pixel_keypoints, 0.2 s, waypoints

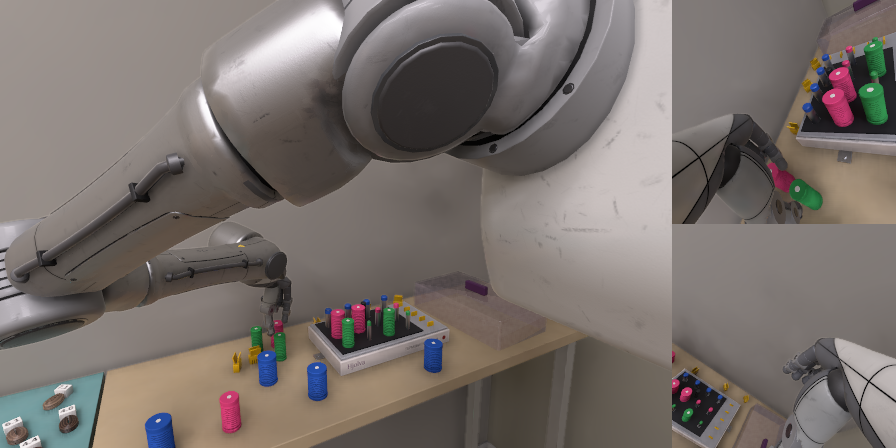R 245 -232 745, 3 98 21, -43 -18 88, 104, tips 9 -10 133, 25 112 135, 7 113 135, -11 113 131. L -126 217 815, 3 98 21, -33 21 -92, 25, tips 14 -22 134, 17 -79 135, 7 -47 80, -11 -43 71. Base. Camera 466, -2 -98 -21

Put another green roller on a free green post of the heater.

R623230500 L439574504438657506446645498t501496500i500504500m500500500r500500499 B500500500
